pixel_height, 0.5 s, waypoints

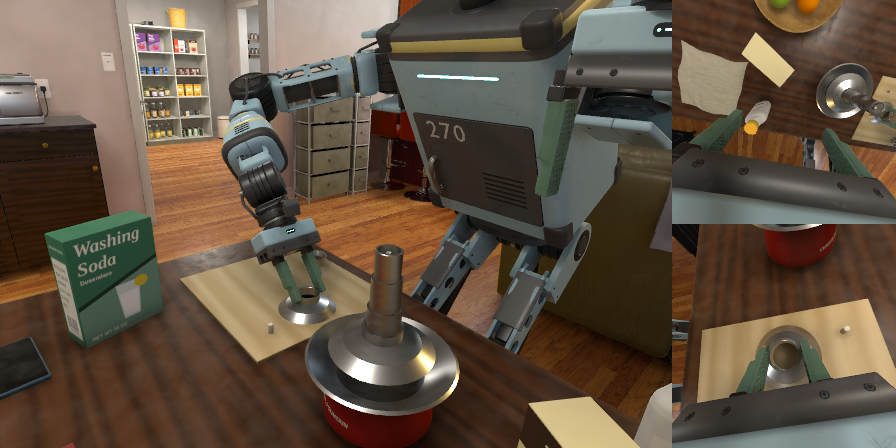R -40 366 624, 42 79 -45, -74 1 -67, 43. L 212 80 273, 0 100 0, -61 0 79, 110. Camera 407, 1 36 93, 100 -3 0

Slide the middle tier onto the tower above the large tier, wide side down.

R313218184500500500488 L633198327
